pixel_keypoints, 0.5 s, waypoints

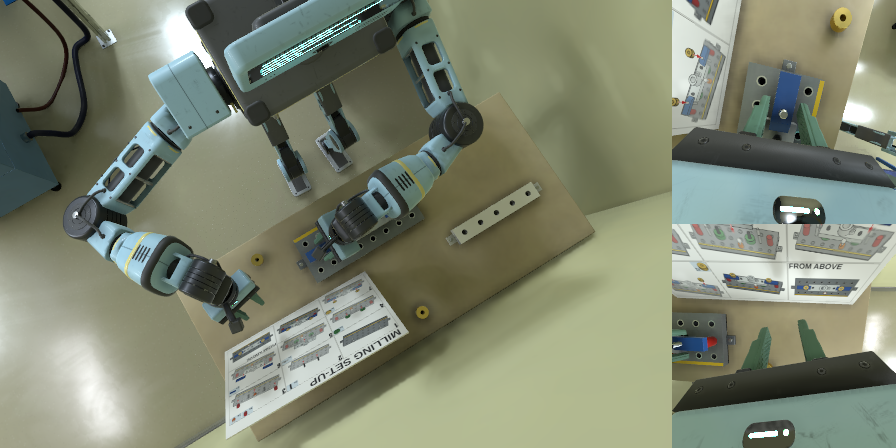R -198 197 1053, 29 41 86, -71 70 -9, 39. L -30 61 1130, -35 35 87, -52 -85 13, 39. Base. Camera 1199, -2 -13 -99

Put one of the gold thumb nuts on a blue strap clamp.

R389602500424610500406637500 L504511499481520499493550500 B500500500
